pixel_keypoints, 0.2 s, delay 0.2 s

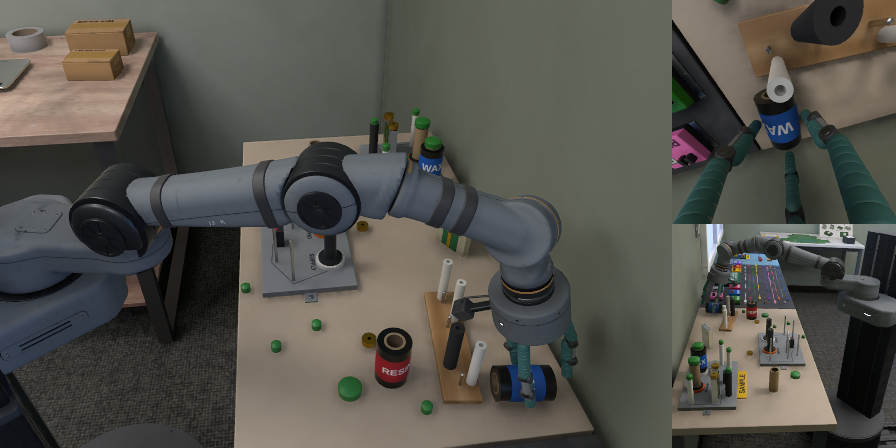R 305 229 792, 29 75 60, -49 -42 76, 71. Base. Camera 718, 0 -78 -62

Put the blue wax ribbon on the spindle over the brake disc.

R692655508720757509676702505 B500500500
